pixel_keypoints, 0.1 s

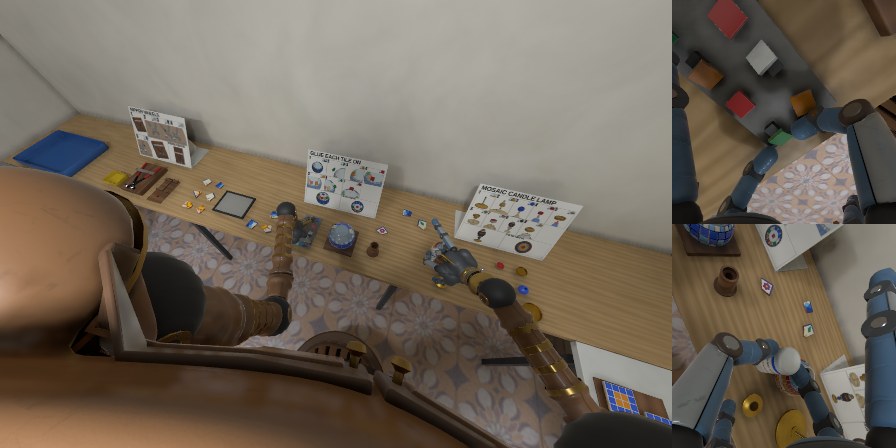R 382 112 862, -15 -26 95, 98 -17 11, 26, tips 0 -22 178, 127 0 173, 0 23 179, -116 0 177. L -203 100 1157, 0 54 84, 96 23 -15, 29, tips 0 25 163, 144 0 159, 0 -24 163, -144 0 160. Base. Head 18 57. Camera 1040, 0 -54 -84

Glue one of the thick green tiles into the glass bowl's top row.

R618562500594542501601541499t500509495i503500498m500486492r500500500 L456510500463528501457527499t500491500i502500498m500509500r498500498 B500500500 E499500
